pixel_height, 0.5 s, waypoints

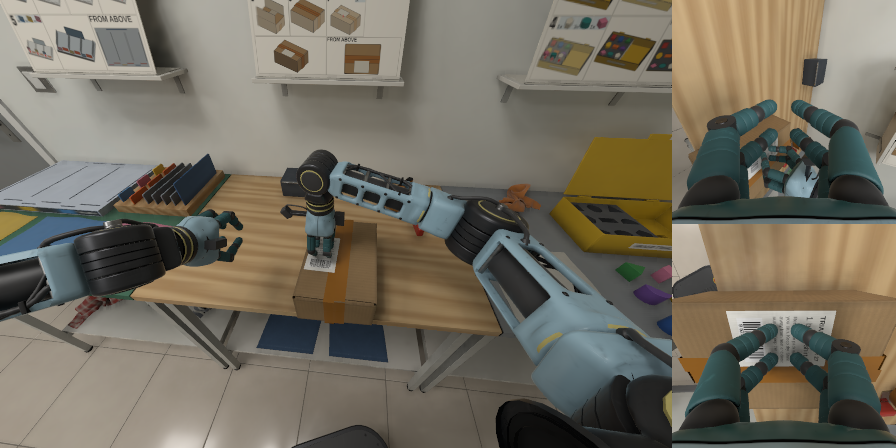R -33 443 382, 0 100 0, 13 0 99, 13, tips 19 -14 131, 19 15 131, -19 14 131, -19 -15 131. L -227 343 337, 9 61 79, 6 -79 61, 14, tips 19 15 131, 19 -15 131, -19 -15 131, -19 15 131. Base. Head -14 43. Camera 563, 0 68 73, 100 0 0

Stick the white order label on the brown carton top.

R322248116500500500549t500469499i500531499m500532499r500469499 L227232219500500500501t500501500i500500500m500500500r500500500 B500500500
